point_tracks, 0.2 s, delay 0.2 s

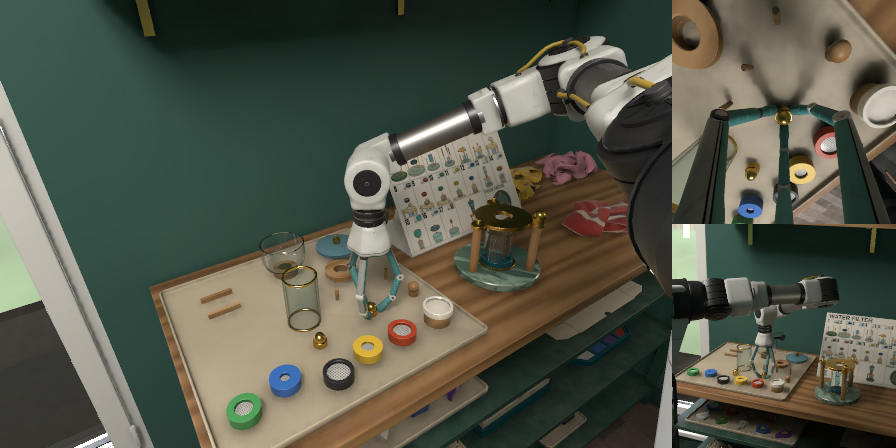R 73 172 852, 6 88 47, 60 34 -72, 23, tips 0 -18 199, 14 8 200, -16 10 200. Base. Camera 575, -6 -88 -47
0: (369.2, 257.7, 0.796)
1: (363.8, 301.9, 0.868)
2: (377.6, 312.1, 0.837)
3: (0.000, -0.018, 0.199)
4: (0.014, 0.008, 0.200)
5: (-0.016, 0.010, 0.200)
base: (0.000, 0.000, 0.000)

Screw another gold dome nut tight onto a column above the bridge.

0: (377.3, 247.9, 0.800)
1: (373.3, 294.9, 0.865)
2: (383.0, 300.6, 0.847)
3: (0.000, -0.010, 0.197)
4: (0.001, 0.001, 0.195)
5: (-0.004, 0.002, 0.194)
